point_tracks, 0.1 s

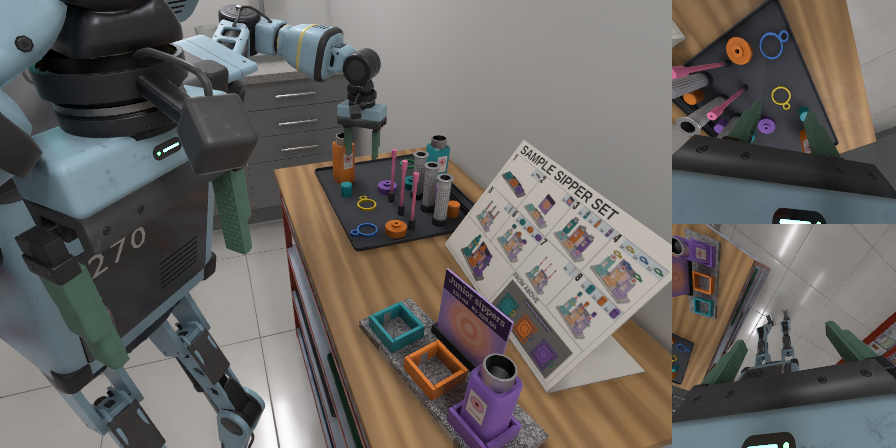R -107 41 295, 3 82 57, -47 51 -71, 110. L 65 -183 1080, 3 83 56, -90 -22 38, 60. Base. Camera 658, -2 -82 -57
0: (127.6, 115.8, 0.227)
1: (239.8, 232.8, 0.342)
2: (98.7, 351.1, 0.249)
10: (360.9, 104.2, 1.013)
11: (346.5, 148.4, 1.096)
12: (375.5, 153.3, 1.065)
base: (0.000, 0.000, 0.000)

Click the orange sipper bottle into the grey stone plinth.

0: (127.5, 115.2, 0.227)
1: (239.8, 232.5, 0.342)
2: (98.6, 350.6, 0.249)
10: (354.5, 98.0, 1.058)
11: (341.2, 140.7, 1.141)
12: (368.9, 145.3, 1.111)
